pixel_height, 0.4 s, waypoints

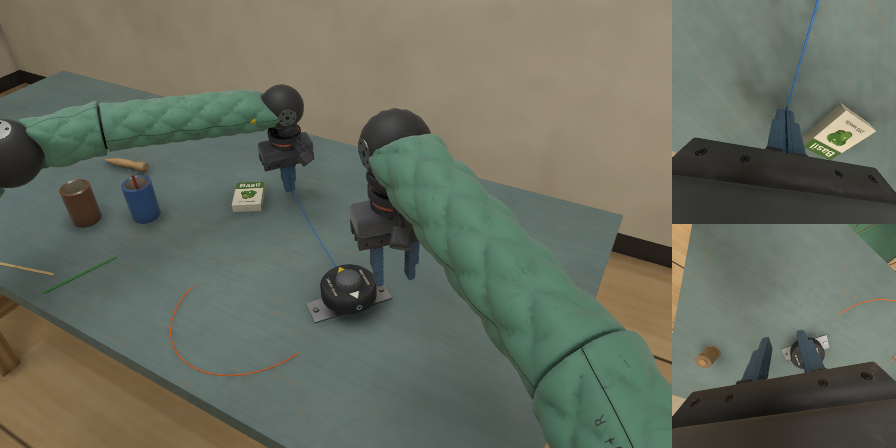R 53 553 585, 0 100 0, -97 0 -23, 36. L -145 710 1054, -4 99 12, -93 0 -35, 0. Camera 742, -3 62 79, 100 5 0

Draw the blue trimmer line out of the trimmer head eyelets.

R368282173500466501500 L281170028509500504499
